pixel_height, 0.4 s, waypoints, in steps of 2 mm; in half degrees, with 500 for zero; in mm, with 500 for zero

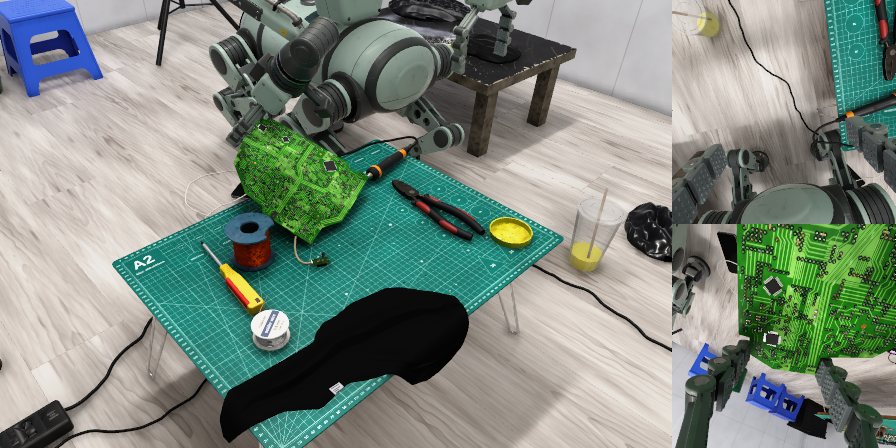R -156 464 872, -51 75 43, -44 19 -87, 69. L 269 411 1010, 0 100 0, -75 0 -66, 116. Camera 877, 0 62 79, 100 0 0

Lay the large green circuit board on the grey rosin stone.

R241143184480494474492 L478062233
